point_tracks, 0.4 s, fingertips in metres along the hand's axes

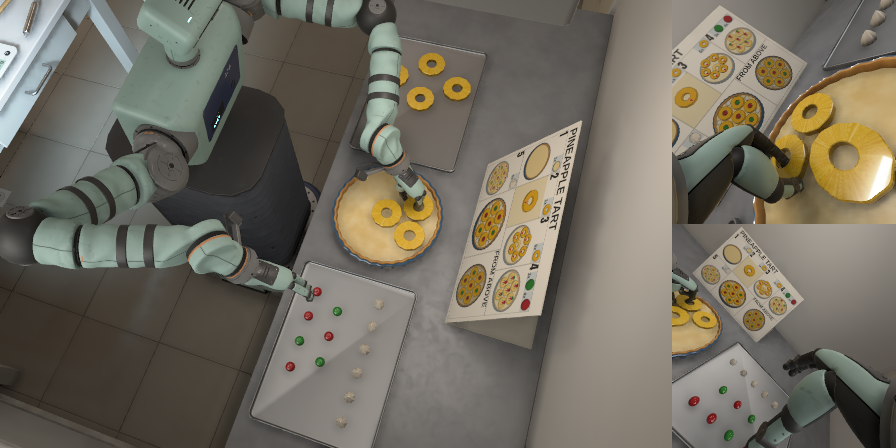R -96 118 1075, 9 39 92, 94 26 -20, 81, tips 13 -10 103, 20 89 104, 5 90 105. L 180 -55 1377, 9 38 92, -78 -55 31, 9, tips 13 -24 105, 13 -53 105, 6 -37 55. Base. Camera 1293, -9 -38 -92
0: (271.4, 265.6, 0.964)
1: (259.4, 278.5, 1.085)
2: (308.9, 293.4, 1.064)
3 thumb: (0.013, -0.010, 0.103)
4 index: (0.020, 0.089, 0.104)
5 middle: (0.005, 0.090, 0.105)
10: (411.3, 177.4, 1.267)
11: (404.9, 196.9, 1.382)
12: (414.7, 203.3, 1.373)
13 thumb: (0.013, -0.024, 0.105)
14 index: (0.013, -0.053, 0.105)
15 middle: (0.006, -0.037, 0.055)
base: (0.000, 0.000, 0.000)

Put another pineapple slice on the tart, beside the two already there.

0: (271.5, 265.7, 0.964)
1: (259.4, 278.5, 1.085)
2: (308.9, 293.4, 1.064)
5 middle: (0.006, 0.090, 0.105)
10: (411.4, 177.3, 1.268)
11: (404.2, 196.3, 1.383)
12: (415.4, 203.6, 1.373)
13 thumb: (0.013, -0.020, 0.105)
14 index: (0.013, -0.056, 0.105)
